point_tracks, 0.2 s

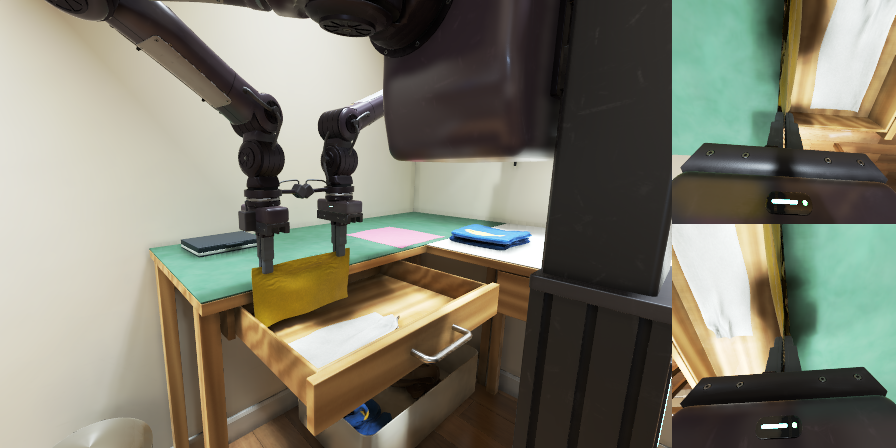R 7 63 727, 0 99 17, -64 -13 76, 2. L -138 84 607, 0 99 17, 64 13 -76, 2. Base. Camera 1031, 0 -99 -17
0: (338.0, 198.9, 0.706)
1: (340.9, 250.6, 0.718)
2: (334.9, 248.7, 0.735)
10: (262.6, 204.8, 0.586)
11: (267.8, 266.7, 0.599)
12: (262.6, 264.1, 0.616)
base: (0.000, 0.000, 0.000)

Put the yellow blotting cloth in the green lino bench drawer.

0: (339.2, 201.4, 0.705)
1: (342.1, 253.2, 0.717)
2: (335.8, 251.2, 0.734)
10: (263.5, 208.1, 0.584)
11: (268.8, 270.2, 0.596)
12: (263.3, 267.4, 0.613)
